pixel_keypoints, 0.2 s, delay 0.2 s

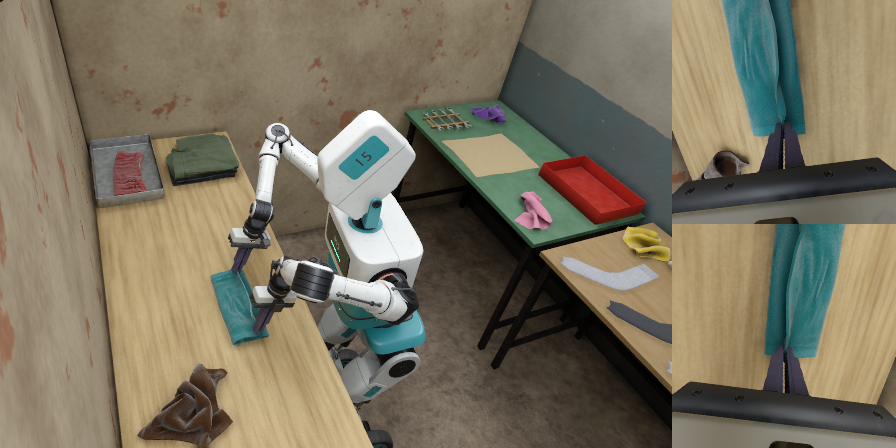R -344 156 1748, -41 76 50, -83 -8 -55, 4. L -242 324 1572, -41 76 50, 83 8 56, 4. Base. Camera 2134, 11 -75 -66

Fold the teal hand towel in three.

R412526500409565504399566501 L436613500430652504419654501 B500500500
